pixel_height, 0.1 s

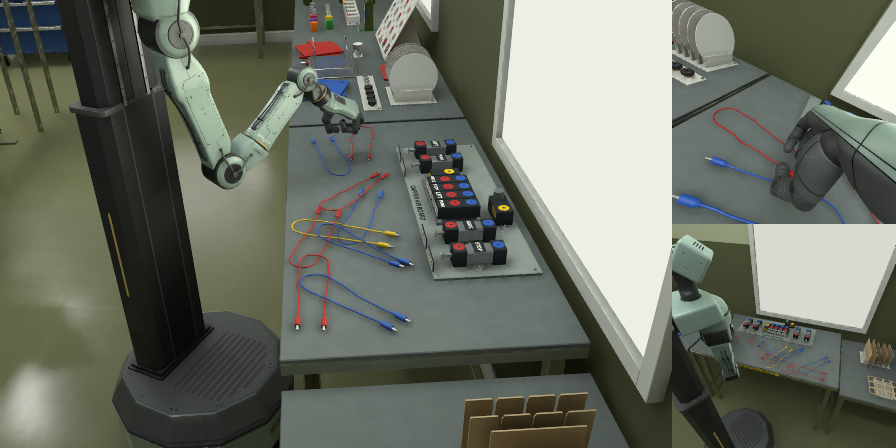R -8 834 1969, -4 96 27, 99 0 14, 9, tips 22 36 128, 23 76 130, 8 53 89, -14 49 80. Base. Camera 906, -2 51 86, 100 4 0

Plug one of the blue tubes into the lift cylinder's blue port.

R335130058504489501500t500500500i500500500m500499499r500499499 B500500500
